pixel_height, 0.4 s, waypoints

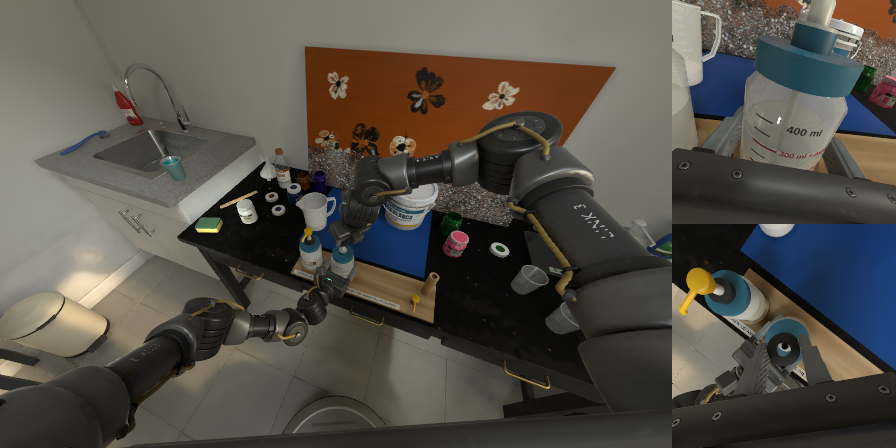R 25 541 454, -17 94 31, 87 0 49, 35. L 29 689 465, 48 14 86, 87 0 -49, 79. Base. Head -3 46. Camera 748, 0 72 69, 100 0 0

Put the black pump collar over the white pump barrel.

R343245175500500500494 L343262059500500500496 B500500500
